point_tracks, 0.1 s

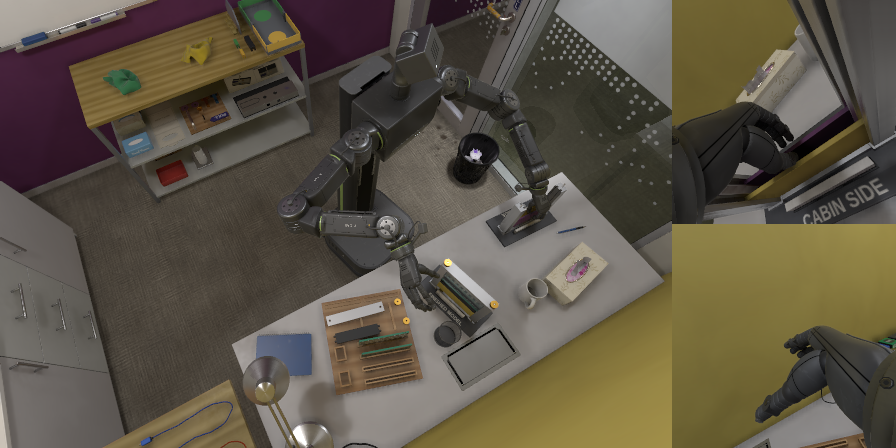R 257 175 1014, 76 58 29, -30 71 -63, 81, tips 13 -10 103, 18 89 104, 3 90 105, -11 90 102, -24 88 86. L 813 -41 1605, 2 43 90, -48 -79 39, 14, tips 13 -26 104, 20 -52 105, 5 -52 105, -8 -34 55, -18 -33 50. Base. Camera 2291, -2 -43 -90
0: (400.4, 264.5, 0.979)
1: (435.7, 274.4, 1.046)
2: (430.1, 305.9, 0.983)
3: (0.013, -0.010, 0.103)
4: (0.018, 0.089, 0.104)
5: (0.003, 0.090, 0.105)
6: (-0.011, 0.090, 0.102)
7: (-0.024, 0.088, 0.086)
10: (544.3, 199.1, 1.497)
11: (528.1, 210.0, 1.612)
12: (533.6, 216.4, 1.599)
13: (0.013, -0.026, 0.104)
14: (0.020, -0.052, 0.105)
15: (0.005, -0.052, 0.105)
16: (-0.008, -0.034, 0.055)
17: (-0.018, -0.033, 0.050)
base: (0.000, 0.000, 0.000)

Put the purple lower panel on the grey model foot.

0: (400.5, 264.4, 0.979)
1: (435.7, 274.2, 1.046)
2: (430.1, 305.8, 0.983)
10: (547.0, 196.7, 1.479)
11: (530.4, 207.9, 1.593)
12: (536.0, 214.4, 1.580)
13: (0.012, -0.026, 0.104)
17: (-0.017, -0.033, 0.050)
